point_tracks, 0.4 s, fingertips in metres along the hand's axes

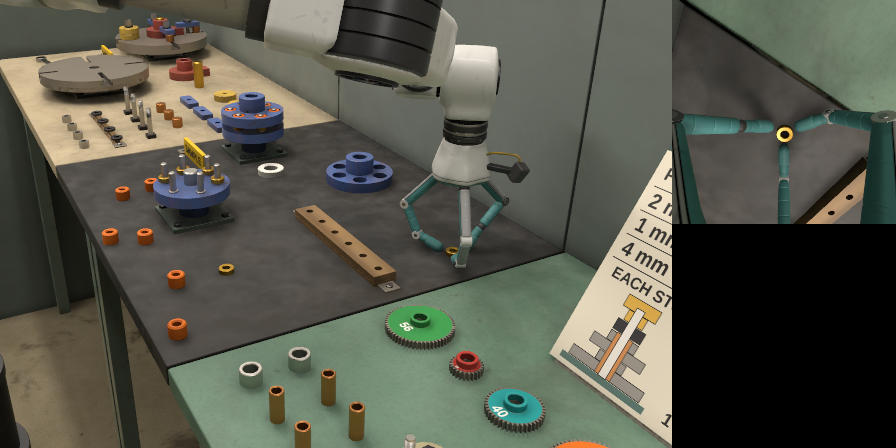R 173 64 1113, -1 89 45, -86 22 -46, 32, tips 0 -22 167, 19 11 167, -20 11 168. Base. Camera 524, 1 -90 -44
0: (458.1, 192.5, 1.060)
1: (464.6, 261.6, 1.125)
2: (437.3, 270.0, 1.101)
3 thumb: (0.000, -0.022, 0.167)
4 index: (0.019, 0.011, 0.167)
5 middle: (-0.020, 0.011, 0.168)
base: (0.000, 0.000, 0.000)

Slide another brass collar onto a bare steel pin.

0: (457.8, 194.6, 1.061)
1: (460.7, 264.8, 1.123)
2: (440.4, 271.0, 1.106)
3 thumb: (0.000, -0.014, 0.168)
4 index: (0.013, 0.007, 0.167)
5 middle: (-0.013, 0.008, 0.168)
